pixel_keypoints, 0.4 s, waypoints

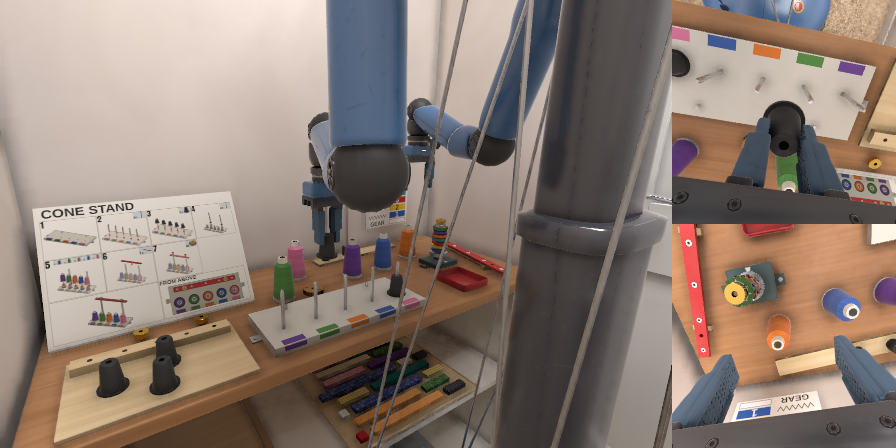R 253 -123 1131, 0 97 25, -85 14 -51, 94. L -19 29 780, 0 97 25, -85 13 -52, 28. Base. Camera 424, 0 -97 -25

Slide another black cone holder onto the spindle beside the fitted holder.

R581383501 L530441559526520567533518547 B500500500
